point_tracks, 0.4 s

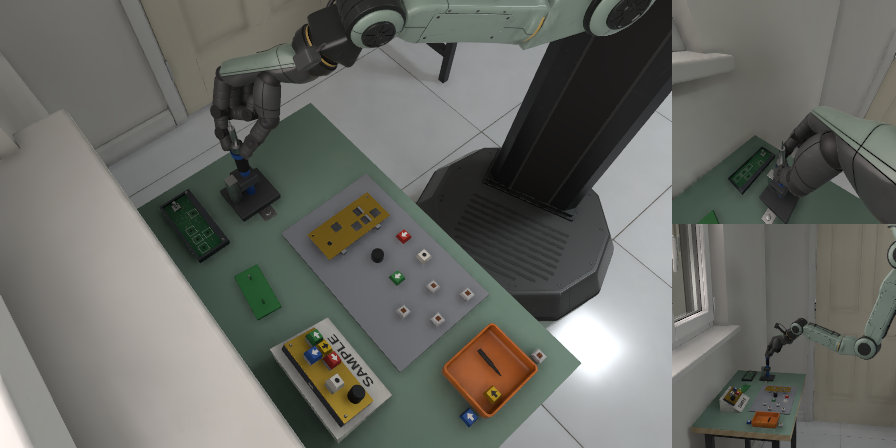R -141 -115 696, -30 81 51, -84 -47 26, 1, tips 18 41 147, 23 70 150, 8 54 76, -14 52 67. Camera 1492, -2 -48 -88
0: (254.3, 60.2, 0.636)
1: (242.3, 145.5, 0.694)
2: (230.6, 139.2, 0.699)
3: (0.018, 0.041, 0.147)
4: (0.023, 0.070, 0.150)
5: (0.008, 0.054, 0.076)
6: (-0.014, 0.052, 0.067)

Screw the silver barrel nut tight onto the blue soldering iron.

0: (257.2, 60.9, 0.635)
1: (241.9, 144.8, 0.694)
2: (231.6, 138.1, 0.700)
3: (0.030, 0.077, 0.131)
4: (0.029, 0.035, 0.131)
6: (-0.013, 0.052, 0.067)
